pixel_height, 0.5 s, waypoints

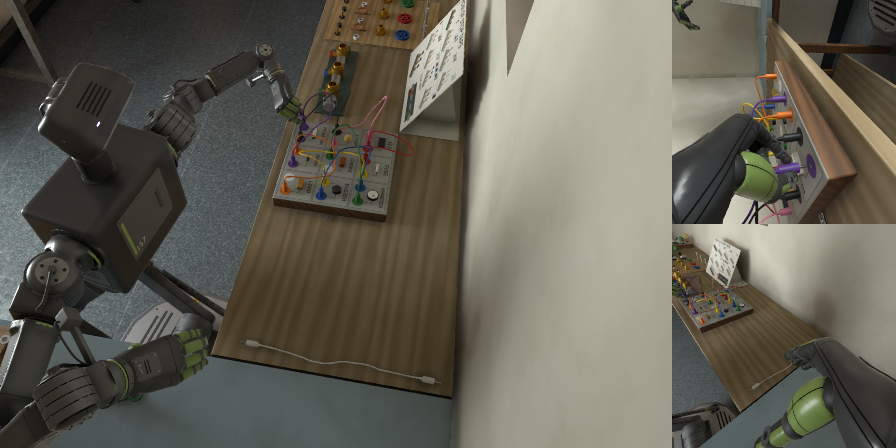R -272 868 364, -17 87 47, 94 -1 35, 96, tips 15 -12 123, 21 106 124, 4 106 125, -13 107 122, -28 104 102. L -81 1170 1250, 73 66 -18, 18 8 98, 1, tips 15 -35 124, 16 -58 125, 7 -44 65, -10 -42 58, -21 -41 52. Base. Camera 1247, 2 81 59, 100 -2 0

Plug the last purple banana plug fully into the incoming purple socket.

R163347378500500500500t500500500i500500500 L300119071500500500499t501495499i501506498m500500501r500500500l500500500 B500501500
